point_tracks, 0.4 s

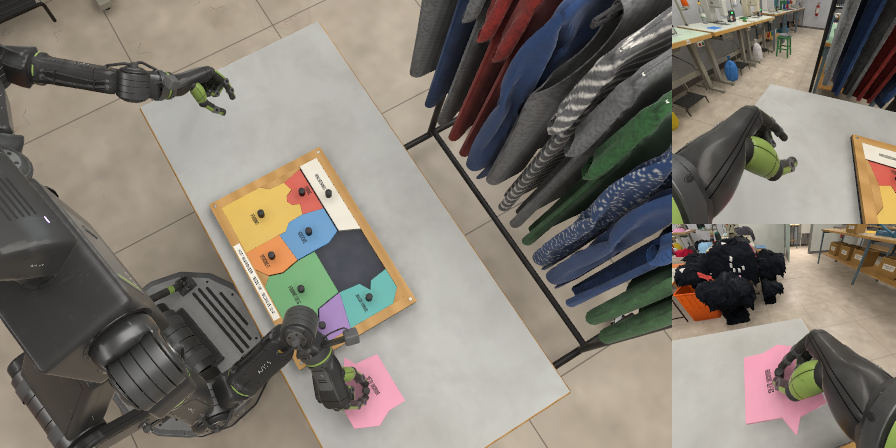R 56 342 1205, 59 27 76, -3 95 -31, 4, tips 15 32 124, 16 58 126, 7 44 65, -10 41 59, -22 41 53. L -258 -285 1384, 58 50 65, -42 86 -28, 17, tips 15 -24 125, 15 -69 126, 7 -43 74, -10 -40 66, -21 -39 60. Base. Camera 1336, 0 -32 -95
0: (327.2, 387.1, 1.114)
1: (362.8, 384.5, 1.209)
2: (362.6, 396.8, 1.201)
3: (0.015, 0.032, 0.124)
4: (0.016, 0.058, 0.126)
5: (0.007, 0.044, 0.065)
6: (-0.010, 0.041, 0.059)
7: (-0.022, 0.041, 0.053)
10: (187.0, 67.4, 1.306)
11: (221.1, 107.8, 1.379)
12: (228.6, 95.3, 1.389)
13: (0.015, -0.024, 0.125)
14: (0.015, -0.069, 0.126)
15: (0.007, -0.043, 0.074)
16: (-0.010, -0.040, 0.066)
17: (-0.021, -0.039, 0.060)
base: (0.000, 0.000, 0.000)

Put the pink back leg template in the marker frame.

0: (336.1, 380.6, 1.111)
1: (368.0, 369.0, 1.212)
2: (370.8, 378.7, 1.206)
3: (0.016, 0.040, 0.122)
4: (0.016, 0.052, 0.123)
5: (0.006, 0.044, 0.065)
6: (-0.010, 0.041, 0.058)
7: (-0.021, 0.041, 0.053)
10: (174.7, 51.4, 1.315)
11: (213.8, 86.8, 1.392)
12: (218.0, 73.6, 1.403)
16: (-0.010, -0.041, 0.066)
